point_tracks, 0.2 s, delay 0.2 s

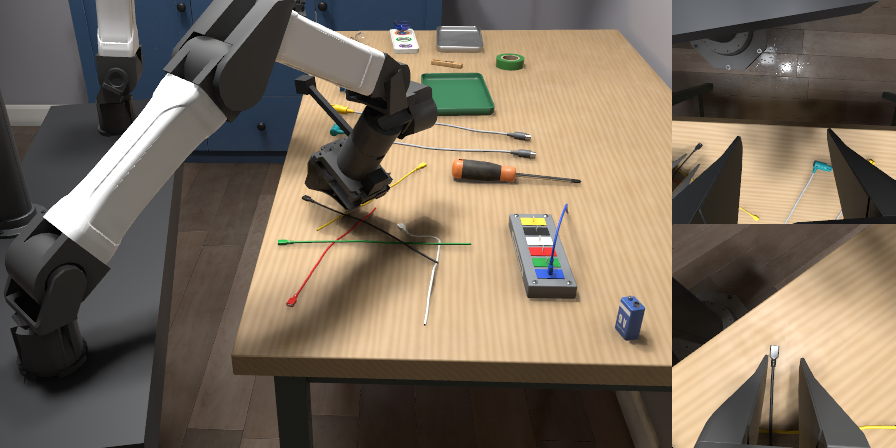R -29 -70 1153, -34 53 77, 73 -37 58, 28. L -151 -292 1233, -8 86 51, -8 -52 85, 75. Camera 1369, -2 -86 -51
0: (343.4, 128.2, 1.060)
1: (304.3, 182.7, 1.139)
2: (327.4, 172.2, 1.166)
10: (244.7, -29.6, 1.172)
11: (243.7, 36.6, 1.273)
12: (242.5, 54.9, 1.192)

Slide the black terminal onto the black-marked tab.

0: (336.8, 133.5, 1.068)
1: (299.2, 187.1, 1.148)
2: (318.4, 178.1, 1.172)
10: (244.9, -29.6, 1.172)
11: (243.8, 36.7, 1.273)
12: (242.6, 54.9, 1.192)
